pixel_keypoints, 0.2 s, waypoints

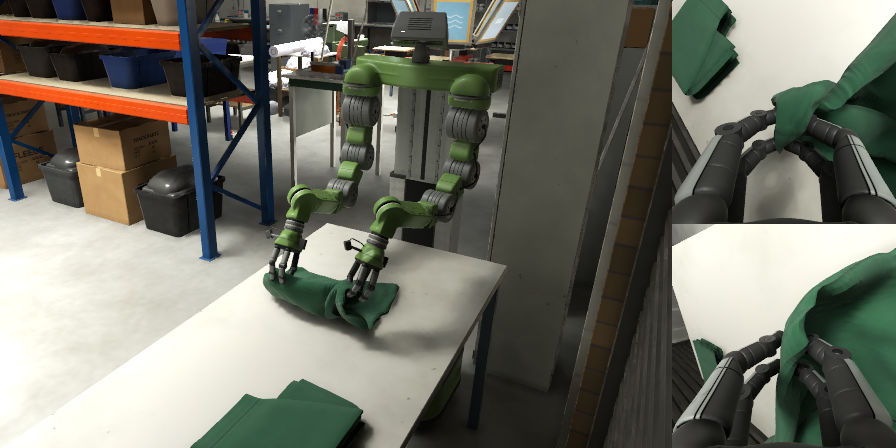R -172 165 1653, -28 96 -10, 36 20 91, 0, tips 19 -4 148, 18 11 148, -18 8 148, -18 -8 148. L 53 200 1530, -39 92 -3, -27 -9 96, 1, tips 18 10 144, 18 -7 144, -18 -9 144, -18 6 142. Base. Camera 1702, 1 -91 -41

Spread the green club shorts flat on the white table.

R454539510442595509445596509t499532478i500454467m500456466r500543467 L534563510517621507518622513t500476486i500532478m500534477r500469480 B499500500
